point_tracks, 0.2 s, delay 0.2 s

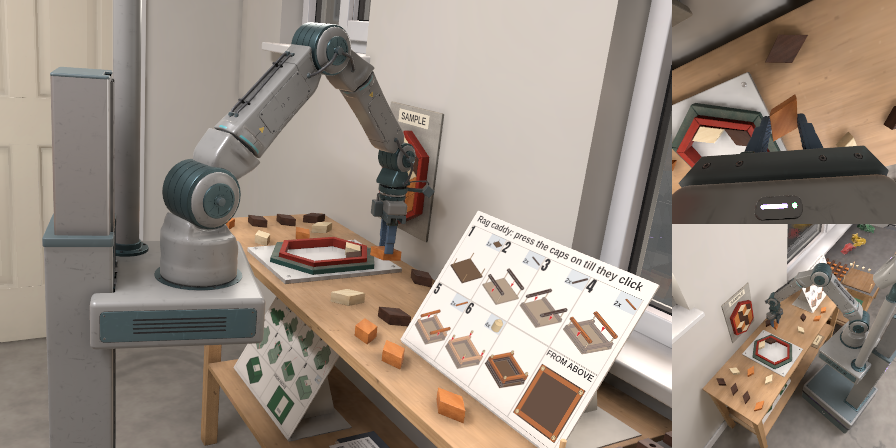R 123 54 1680, -9 96 27, 20 29 -94, 38. Base. Camera 585, 9 -96 -27
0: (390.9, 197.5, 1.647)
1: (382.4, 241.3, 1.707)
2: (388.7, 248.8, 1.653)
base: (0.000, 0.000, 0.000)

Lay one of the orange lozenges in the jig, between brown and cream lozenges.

0: (363.6, 188.3, 1.719)
1: (354.8, 231.2, 1.773)
2: (362.6, 237.0, 1.730)
